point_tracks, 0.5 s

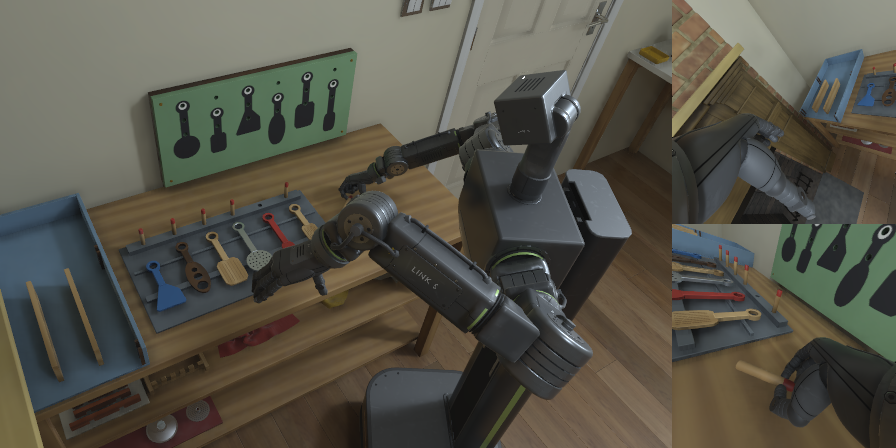R 40 -72 1827, -27 86 43, -89 -40 23, 3, tips 15 28 90, 15 48 92, 5 38 55, -8 36 49, -18 35 44. L -70 101 914, -10 69 71, 100 6 7, 81, tips 13 10 103, 18 -89 104, 3 -90 105, -11 -90 102, -24 -88 86. Base. Camera 1276, 10 -69 -71
0: (358.9, 165.6, 1.775)
1: (350.9, 201.4, 1.824)
2: (344.5, 198.6, 1.829)
3: (0.015, 0.028, 0.090)
4: (0.015, 0.048, 0.092)
5: (0.005, 0.038, 0.055)
6: (-0.008, 0.036, 0.049)
7: (-0.018, 0.035, 0.044)
10: (293.9, 235.8, 0.829)
11: (322.2, 289.2, 0.918)
12: (258.3, 285.7, 0.911)
13: (0.013, 0.010, 0.103)
14: (0.018, -0.089, 0.104)
15: (0.003, -0.090, 0.105)
16: (-0.011, -0.090, 0.102)
17: (-0.024, -0.088, 0.086)
base: (0.000, 0.000, 0.000)

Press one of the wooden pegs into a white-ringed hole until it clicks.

0: (364.8, 157.2, 1.678)
1: (354.3, 180.0, 1.780)
2: (348.2, 178.0, 1.777)
3: (0.015, 0.032, 0.089)
4: (0.016, 0.044, 0.090)
5: (0.005, 0.038, 0.054)
10: (294.7, 236.1, 0.828)
11: (322.9, 289.5, 0.917)
12: (258.9, 286.0, 0.910)
